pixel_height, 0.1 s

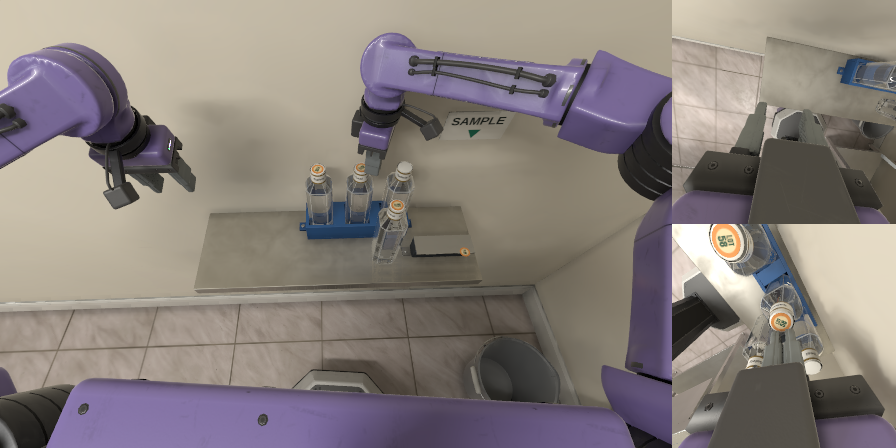R 74 462 418, 0 100 0, 31 0 95, 6. L -274 403 329, -1 98 21, 100 0 3, 44. Base. Head 3 59. Camera 705, 0 85 52, 100 0 0

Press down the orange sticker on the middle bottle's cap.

R372167237500500500502 L172181302 B500500500 E500500
